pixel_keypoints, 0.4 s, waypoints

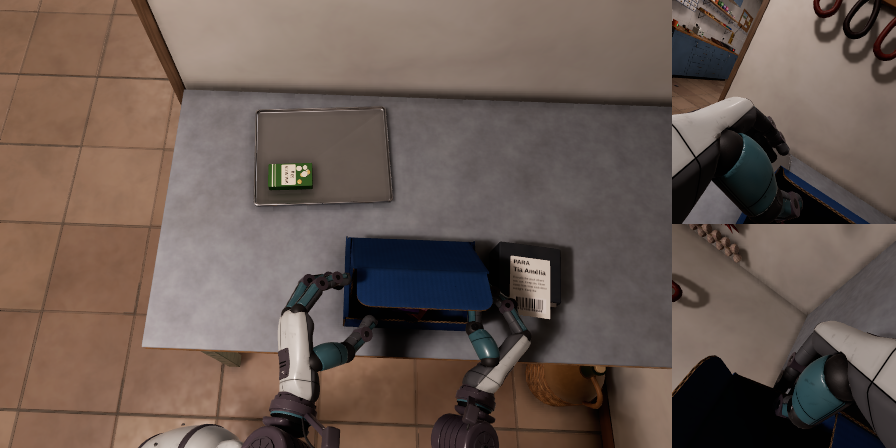R 259 123 930, -28 -88 38, 96 -25 11, 0, tips 21 47 153, 29 66 155, 6 67 154. L 25 124 810, 70 -40 59, 56 82 -11, 55, tips 22 -21 153, 30 -95 155, 6 -96 154. Base. Camera 1044, 1 -35 -94

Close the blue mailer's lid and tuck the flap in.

R670700501638604501649599501t500518494i500487495m500495498 L494607450558629467547551470t500501500i500500500m500500500 B500500500
